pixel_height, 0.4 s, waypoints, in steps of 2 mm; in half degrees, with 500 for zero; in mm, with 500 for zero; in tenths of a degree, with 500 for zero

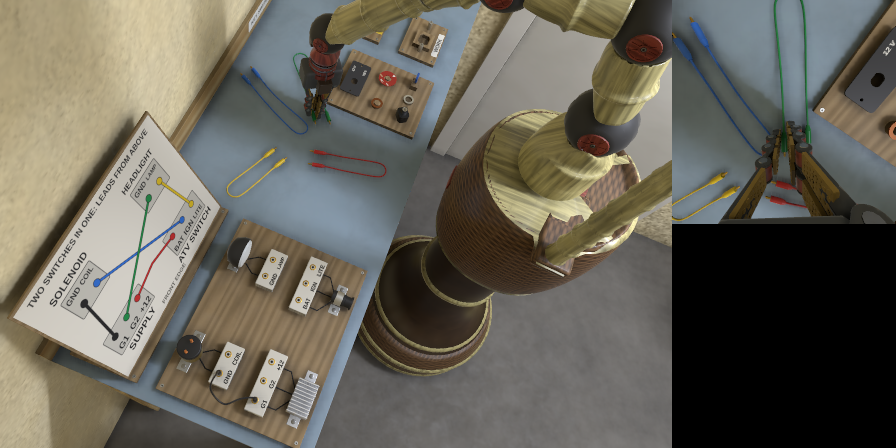R 122 1190 830, -1 100 0, 97 1 25, 9. Base. Camera 2127, 14 91 39, 99 -15 0

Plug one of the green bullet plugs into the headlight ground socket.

R306121489493578506491 B500500500
